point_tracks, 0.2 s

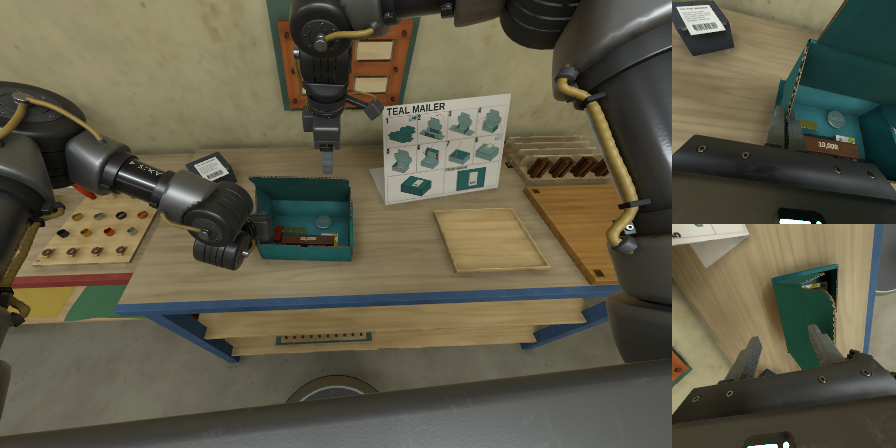R -18 -152 550, -2 47 88, 0 88 -47, 66. L -196 -21 641, 2 -29 96, 100 3 -2, 2. Base. Camera 620, 0 -62 -78
0: (326.1, 106.4, 0.444)
1: (327.0, 140.1, 0.570)
2: (326.5, 169.6, 0.530)
10: (241.1, 229.7, 0.527)
11: (263.4, 215.0, 0.641)
12: (254.8, 214.8, 0.641)
base: (0.000, 0.000, 0.000)

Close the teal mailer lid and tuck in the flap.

0: (299.8, 113.4, 0.446)
1: (308.1, 145.8, 0.572)
2: (305.1, 175.5, 0.531)
10: (241.4, 229.7, 0.527)
11: (263.0, 215.2, 0.642)
12: (255.3, 215.0, 0.642)
